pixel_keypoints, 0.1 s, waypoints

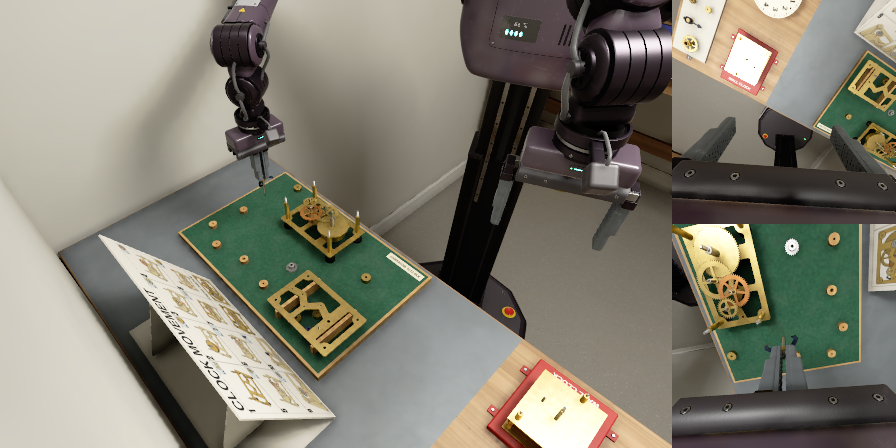R -163 -111 982, 1 70 71, -80 44 -42, 4. L 264 2 559, 2 70 71, -92 -26 28, 110. Base. Camera 811, -2 -70 -71

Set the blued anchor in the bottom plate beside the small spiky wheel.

R449347530457413526451417529 L745382500656481500765521500 B500500500
